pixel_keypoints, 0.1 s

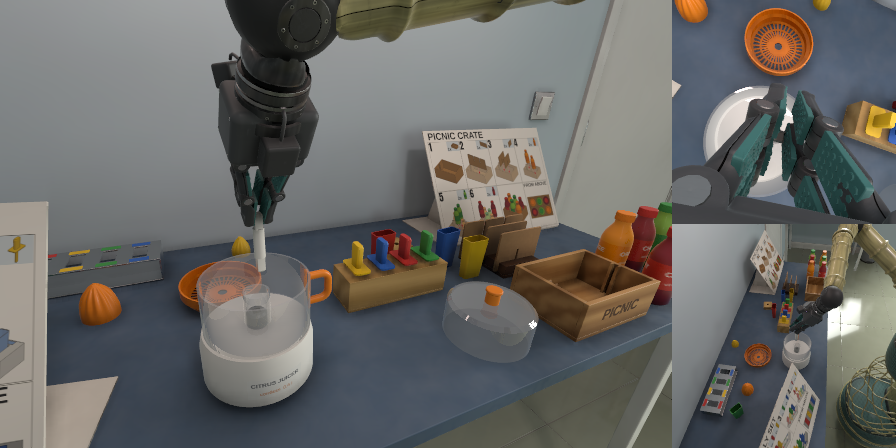R -99 -28 425, -28 58 76, 88 -16 44, 9. Base. Camera 382, 3 -92 -38

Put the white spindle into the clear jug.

R425385506406497508422493499 B500500500
